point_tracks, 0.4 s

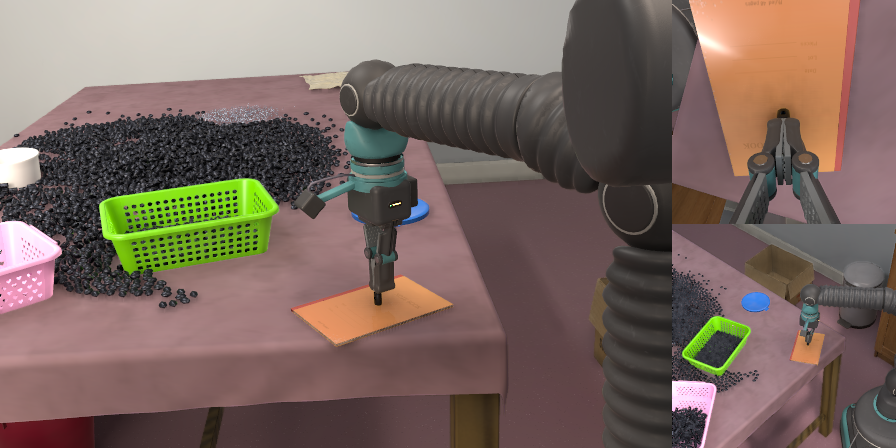R 57 69 1026, 5 93 36, -49 -29 83, 0. Camera 465, -6 -93 -35
0: (377.3, 187.0, 0.983)
1: (385.2, 281.0, 1.018)
2: (376.6, 275.5, 1.034)

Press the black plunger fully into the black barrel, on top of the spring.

0: (381.1, 172.0, 0.969)
1: (394.7, 272.6, 0.993)
2: (368.8, 254.3, 1.041)
